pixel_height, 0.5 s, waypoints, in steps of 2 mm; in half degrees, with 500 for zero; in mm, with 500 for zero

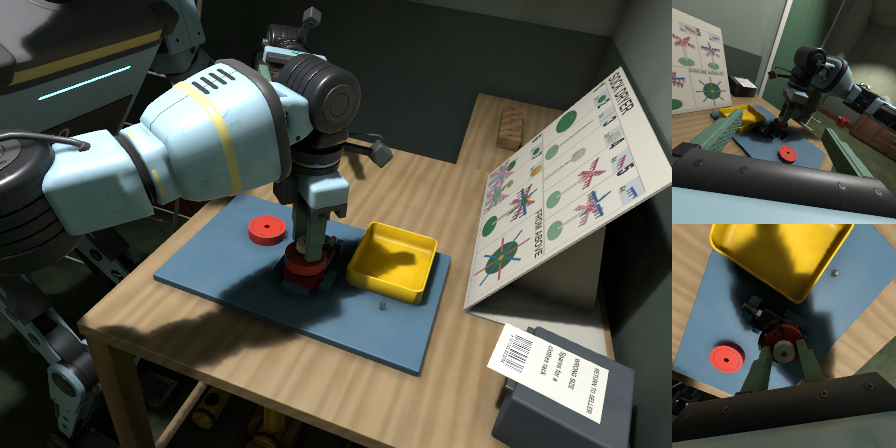R 0 400 500, 0 100 -1, 43 -1 -90, 35. L -22 286 741, 23 7 -97, -96 -15 -24, 110. Camera 1317, 6 59 80, 100 -10 0

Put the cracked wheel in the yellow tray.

R306241459500604500500
